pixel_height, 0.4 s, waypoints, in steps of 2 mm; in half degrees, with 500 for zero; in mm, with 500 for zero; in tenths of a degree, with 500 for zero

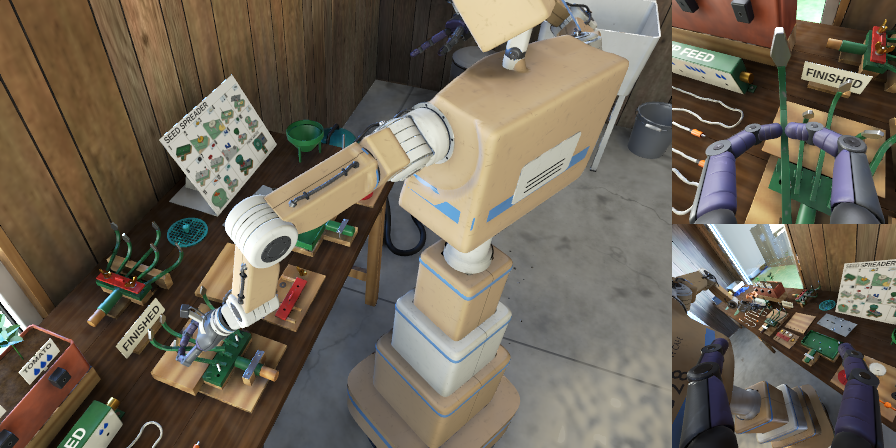R 234 604 1237, -76 40 -50, -32 44 84, 126, tips 0 -74 146, 0 74 147. L -358 992 604, -73 68 1, 1 0 100, 2, tips 0 9 130, 0 -9 131. Base. Camera 1955, -1 71 71, 100 1 0

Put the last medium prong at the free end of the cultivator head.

R427051676500500500500 L183365454500499500498t500483487i500526479 B500500500
